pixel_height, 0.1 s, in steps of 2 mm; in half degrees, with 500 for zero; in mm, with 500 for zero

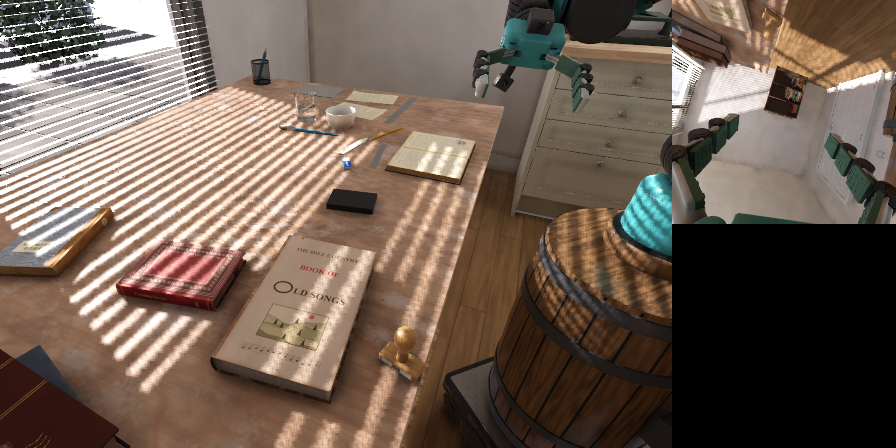R 264 162 521, -28 34 -90, 96 8 -27, 116. Camera 1240, 0 58 82, 100 1 0

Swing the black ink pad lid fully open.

R494112524525496515500
